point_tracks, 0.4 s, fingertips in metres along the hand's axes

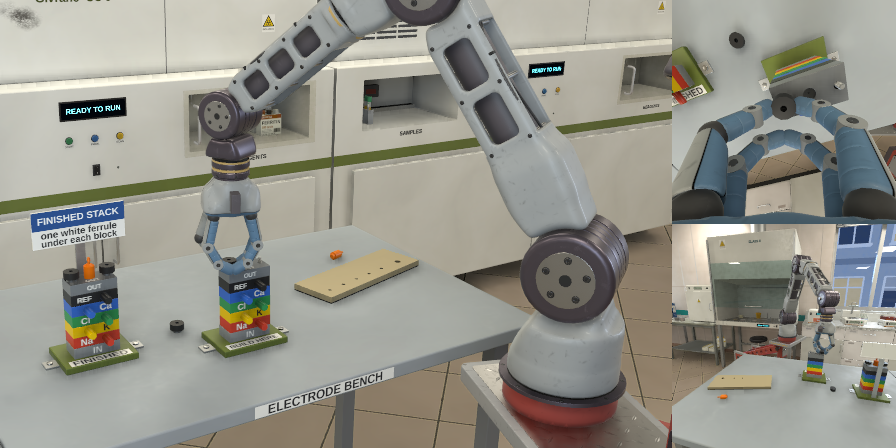R -171 66 1491, -4 95 32, 96 -5 26, 16, tips 17 -16 146, 18 16 146, -18 4 142, -18 -4 141. Base. Camera 699, 3 -95 -32
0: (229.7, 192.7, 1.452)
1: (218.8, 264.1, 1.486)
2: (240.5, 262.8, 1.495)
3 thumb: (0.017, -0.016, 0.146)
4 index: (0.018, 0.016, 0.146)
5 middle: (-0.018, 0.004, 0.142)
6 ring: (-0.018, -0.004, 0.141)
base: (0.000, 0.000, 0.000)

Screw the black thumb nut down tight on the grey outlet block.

0: (227.4, 192.9, 1.451)
1: (220.4, 263.6, 1.488)
2: (233.3, 263.9, 1.489)
3 thumb: (0.019, 0.024, 0.119)
4 index: (0.017, -0.036, 0.104)
5 middle: (-0.018, -0.035, 0.108)
6 ring: (-0.018, 0.034, 0.108)
